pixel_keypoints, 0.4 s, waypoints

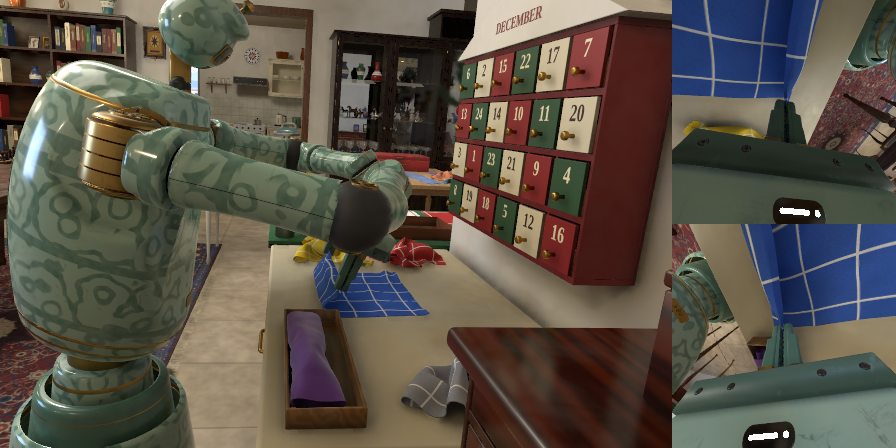R 13 115 924, -40 90 16, 91 37 20, 3. L -16 60 1150, -40 90 15, -91 -37 -18, 3. Base. Camera 1118, 6 -98 -21

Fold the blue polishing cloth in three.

R550528513509598507521609509 L529489510495545505506554507 B500500500
